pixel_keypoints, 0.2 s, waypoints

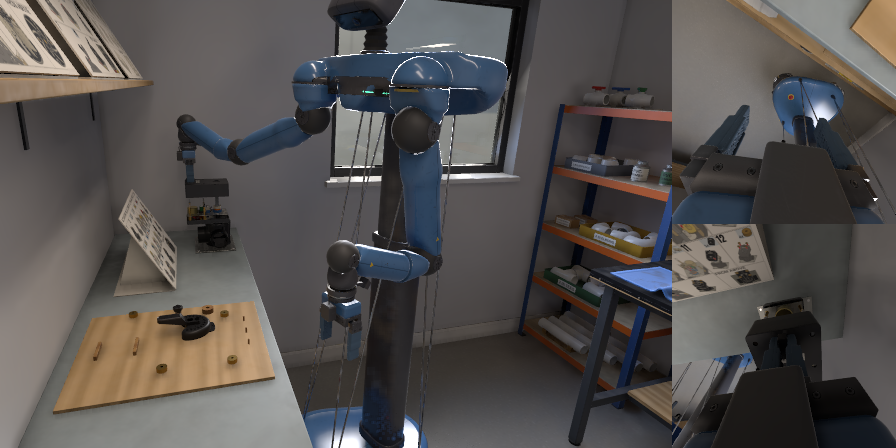R -603 -187 1812, -4 95 31, -31 -30 90, 11. L 7 287 1051, -4 95 30, -61 -26 75, 94. Base. Camera 1541, 4 -95 -30

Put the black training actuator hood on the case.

R353392503355436506355434500 L504609500 B500500500
